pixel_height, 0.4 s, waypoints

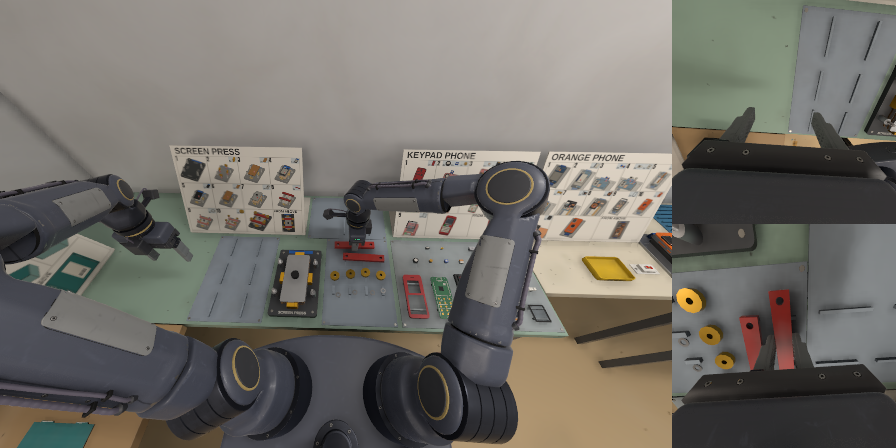R 63 640 419, 0 100 0, 1 0 100, 23. L -441 524 304, 0 100 -1, 100 0 -4, 82. Base. Camera 665, 0 79 62, 100 0 0

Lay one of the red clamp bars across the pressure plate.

R339240069500500500477 L170255141 B500500500
